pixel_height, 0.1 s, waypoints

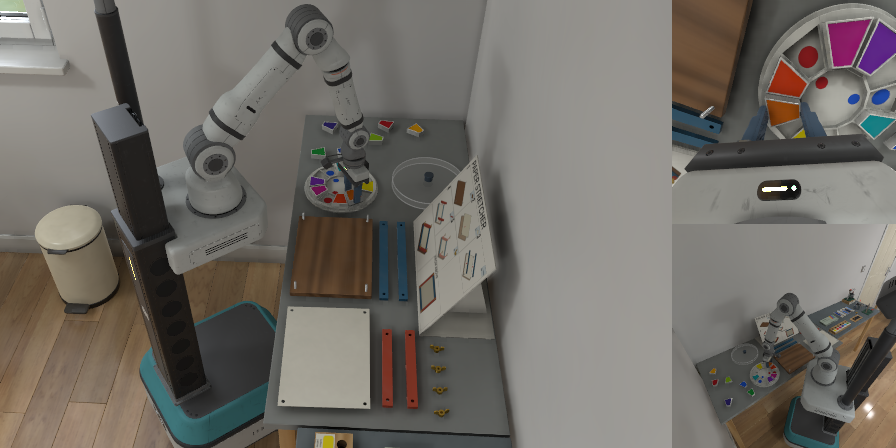R 64 1374 1565, 0 100 0, -46 0 89, 46. Base. Camera 1414, 1 69 72, 100 -1 0

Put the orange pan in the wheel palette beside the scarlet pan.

R352195032500501500492 B499500500
